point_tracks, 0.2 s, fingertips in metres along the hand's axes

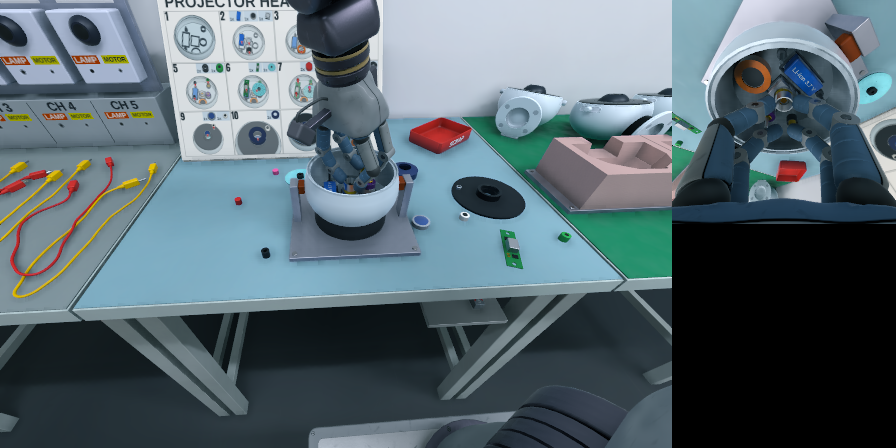R 33 -80 415, 17 57 80, -76 -45 48, 17, tips 18 -16 147, 18 17 147, -18 11 146, -18 -10 145. Base. Head -4 43. Camera 1071, 0 -73 -68
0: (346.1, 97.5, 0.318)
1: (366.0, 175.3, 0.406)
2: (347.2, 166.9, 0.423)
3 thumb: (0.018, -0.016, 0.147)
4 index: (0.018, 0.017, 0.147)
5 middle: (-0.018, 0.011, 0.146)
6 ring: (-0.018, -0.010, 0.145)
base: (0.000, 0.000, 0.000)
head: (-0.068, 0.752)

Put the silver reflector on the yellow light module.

0: (346.3, 97.5, 0.318)
1: (365.6, 175.1, 0.406)
2: (347.6, 167.1, 0.423)
head: (-0.070, 0.752)
